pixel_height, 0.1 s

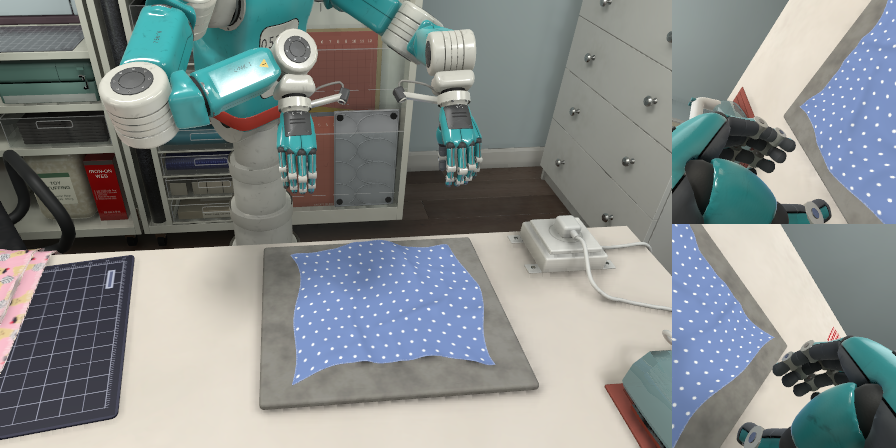R -38 382 633, 1 100 -3, 12 -3 -99, 35, tips 10 9 82, 14 53 82, 3 54 83, -8 54 80, -19 55 72. L 157 382 652, 0 100 -3, -12 3 99, 35, tips 10 -9 82, 14 -53 83, 3 -54 83, -8 -54 80, -18 -55 72. Camera 551, 0 59 81, 100 -1 0

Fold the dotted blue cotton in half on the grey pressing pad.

R306192146500500500499t500500500i500500500r500500500l500500500 L444185147500500500501t500500499i500500500m500500500r500500500l500500501
